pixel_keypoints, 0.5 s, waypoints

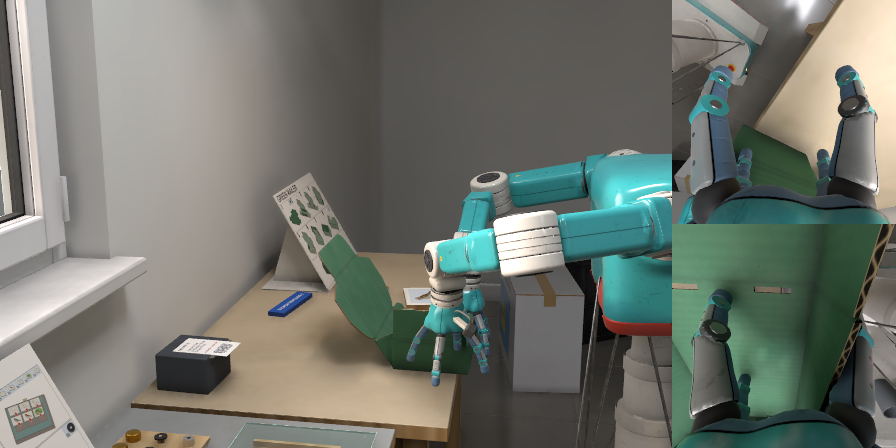R 284 261 1857, -3 97 22, 55 20 -81, 126, tips 0 -73 123, 73 0 124, 0 72 123, -73 0 122. L 213 264 1591, 5 94 33, -41 32 -86, 126, tips 0 73 123, 73 0 123, 0 -71 124, -73 0 123. Base. Camera 1410, -1 -98 -21

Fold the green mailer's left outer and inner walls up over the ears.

R626602503606667500647692503t500507502i499500500m500500500r503500502 L591584527561683538620658505t500499500i500500500m500495498r500500500
